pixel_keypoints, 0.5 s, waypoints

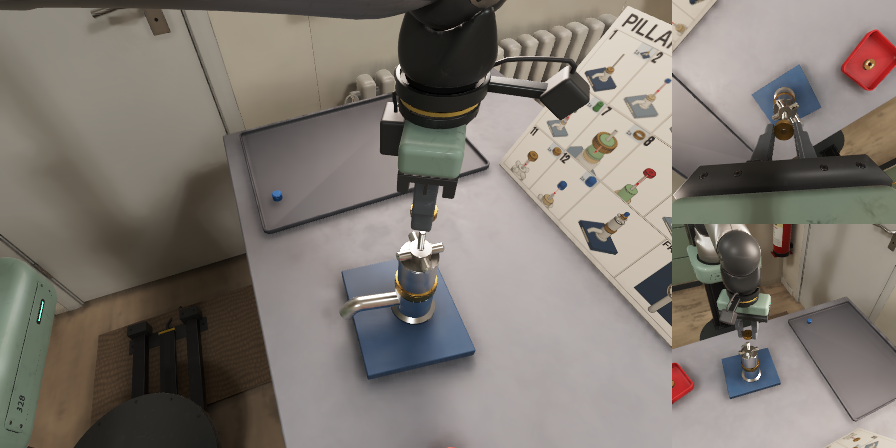R 93 -18 400, 8 64 76, -25 75 -61, 26. Base. Camera 530, -9 -64 -76

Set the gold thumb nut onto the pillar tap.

R599352535588482507586502547 B500500500
